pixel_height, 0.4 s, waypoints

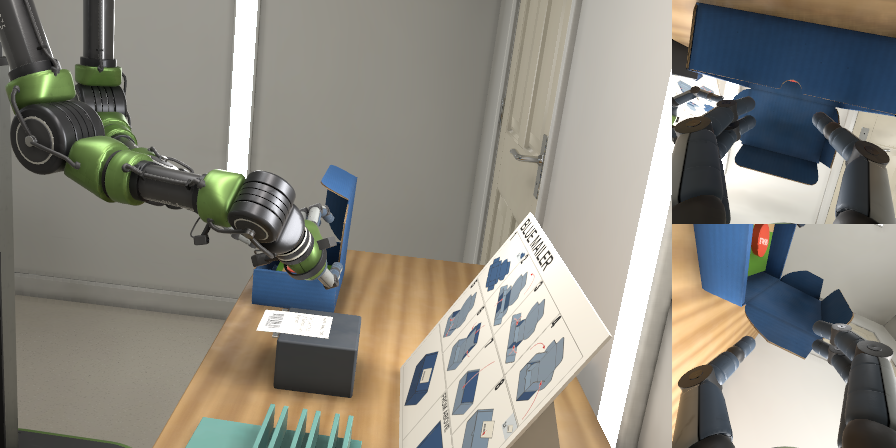R 22 358 1150, 31 18 93, -38 -88 29, 63, tips 0 -41 145, 12 40 147, -12 39 147. L -85 408 1326, 90 36 -25, 22 13 97, 63, tips 0 41 145, 12 -39 147, -12 -39 147. Base. Camera 503, 3 27 96, 100 -9 0

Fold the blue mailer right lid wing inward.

R343234163525489489501t500500500i500499500m500500500 L271249068501500498501t500500500i500500500m500500500 B500500500
